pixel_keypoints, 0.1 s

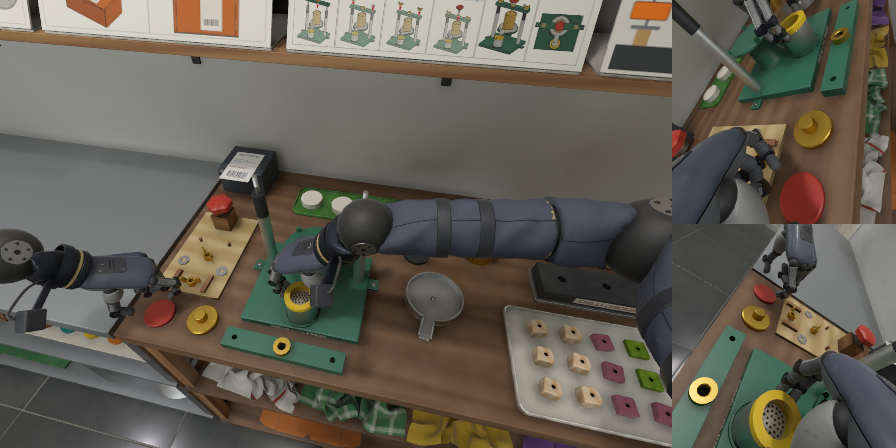R -63 124 570, 1 70 71, -93 -26 27, 51, tips 16 12 124, 24 79 125, 6 78 125, -10 43 56, -22 42 51. L -340 150 596, -1 69 73, -88 34 -33, 35, tips 15 -12 112, 15 -82 113, 6 -44 74, -10 -41 66, -21 -40 59. Base. Camera 572, 0 -69 -73

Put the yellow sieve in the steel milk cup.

R458538501484613499445593502t500498500i500502500m500502500r500500500l500500500 L286563500303628502331611499t500500500i500500500m500500501r500500500l500500500 B500500500
